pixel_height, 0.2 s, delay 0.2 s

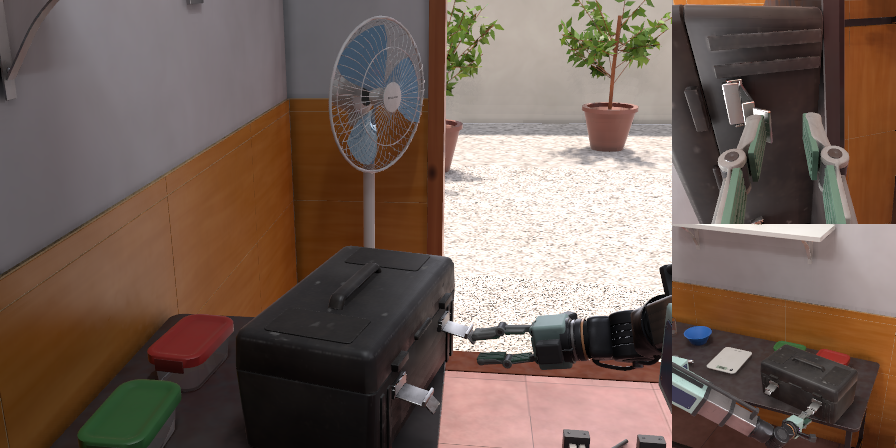R 224 564 1133, -89 23 38, 22 97 -9, 29. Base. Camera 625, -1 30 96, 100 3 0

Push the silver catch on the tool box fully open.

R487337086505500511499 B500500500
